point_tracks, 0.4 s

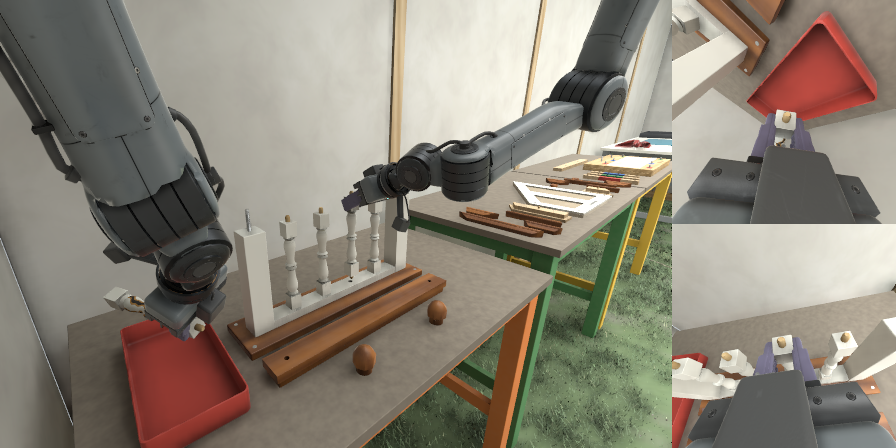R 39 -50 754, -54 25 80, 78 -23 59, 25. L -223 147 493, -33 62 71, -41 59 -70, 25. Base. Camera 451, -2 -94 -33
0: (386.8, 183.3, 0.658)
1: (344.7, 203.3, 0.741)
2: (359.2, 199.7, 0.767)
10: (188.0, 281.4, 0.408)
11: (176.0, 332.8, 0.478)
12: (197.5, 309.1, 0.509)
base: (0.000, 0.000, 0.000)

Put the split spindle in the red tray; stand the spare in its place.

0: (385.7, 185.7, 0.662)
1: (348.1, 204.4, 0.752)
2: (354.5, 202.7, 0.764)
10: (178.7, 324.4, 0.419)
11: (174.5, 365.0, 0.494)
12: (188.4, 358.7, 0.505)
